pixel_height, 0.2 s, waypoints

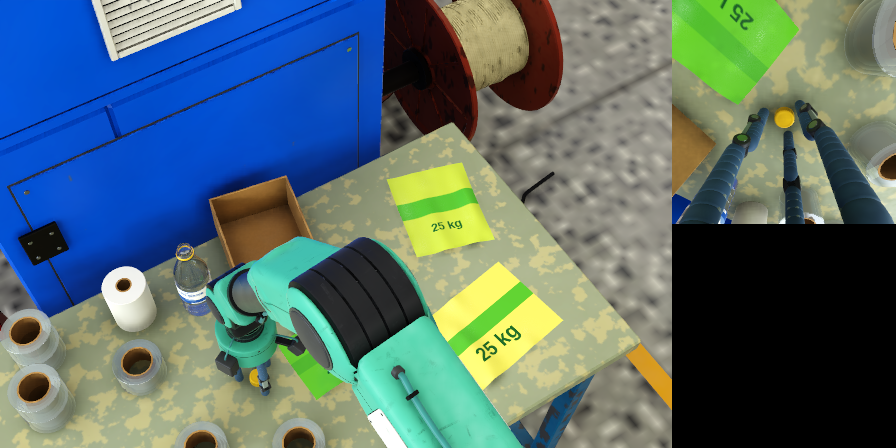R -172 1506 667, 0 100 0, 50 0 -87, 48. Camera 1521, -2 83 55, 100 2 0

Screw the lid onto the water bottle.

R256376005500500500460
